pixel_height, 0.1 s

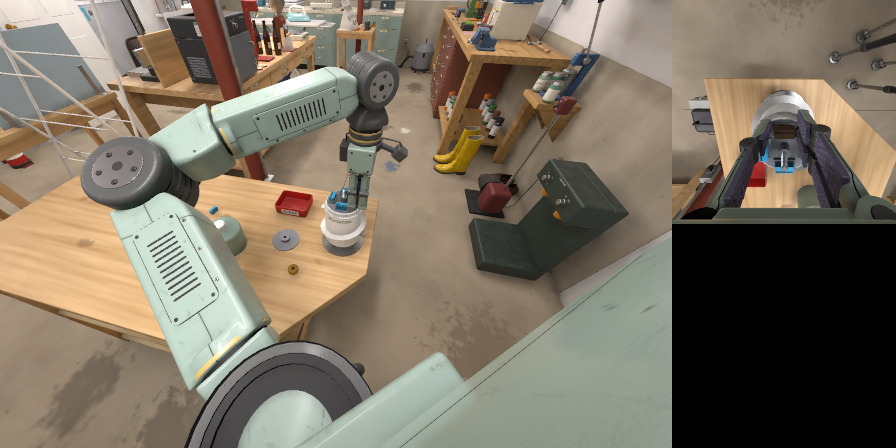R 56 364 410, 0 100 0, -23 0 -97, 33. Base. Camera 549, 0 75 66, 100 0 0

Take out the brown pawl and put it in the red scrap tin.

R358195185500500500488 B500500500
